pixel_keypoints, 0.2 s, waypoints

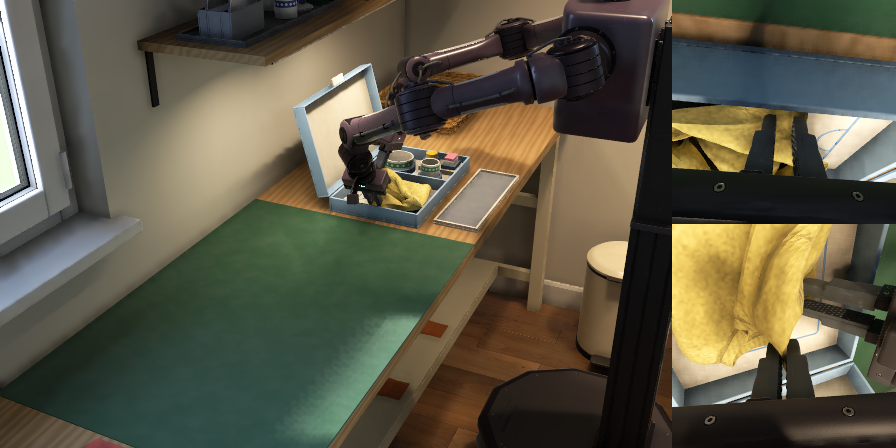R 107 -134 2153, -34 91 24, -39 10 -92, 4. L 101 -62 2128, 27 49 83, -90 -18 40, 13. Base. Camera 954, -2 -89 -46

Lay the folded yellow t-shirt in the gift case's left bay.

R558355500543420497541420500 L527425500 B500500500
